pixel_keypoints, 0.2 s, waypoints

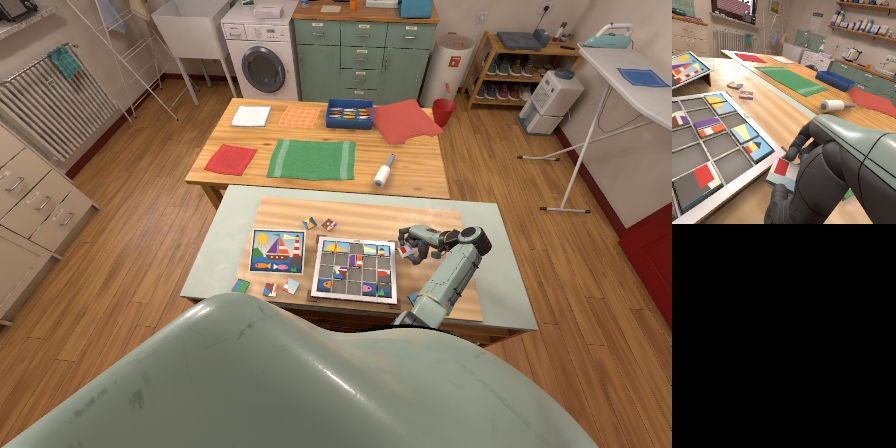R 254 102 944, -31 63 71, -37 -77 52, 24, tips 22 27 129, 22 86 131, 8 54 76, -13 52 68. Base. Head 46 55. Camera 892, 0 -57 -82

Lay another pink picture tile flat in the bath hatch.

R578509501565548499560539489t501511497i502490497m500500500r500500500 B500500500 E500500
